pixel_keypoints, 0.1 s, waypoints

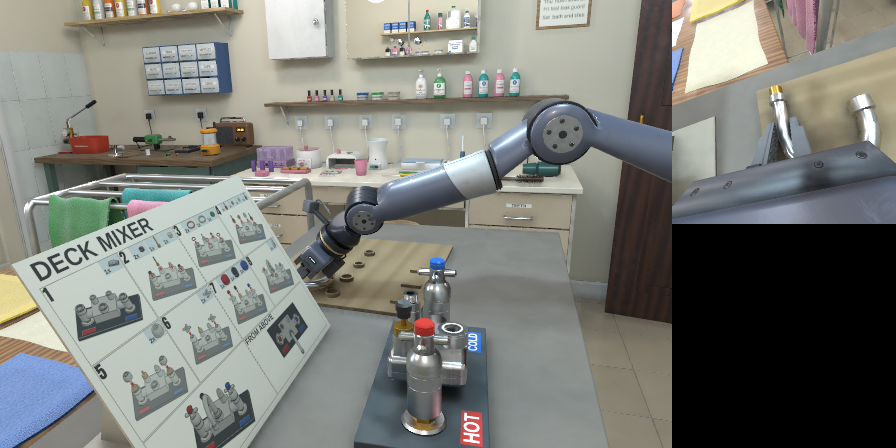R -87 117 1001, -62 63 46, 37 -28 89, 20. Base. Camera 416, -4 -96 -28

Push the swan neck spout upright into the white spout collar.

R491501488452560497457555480 B500501500
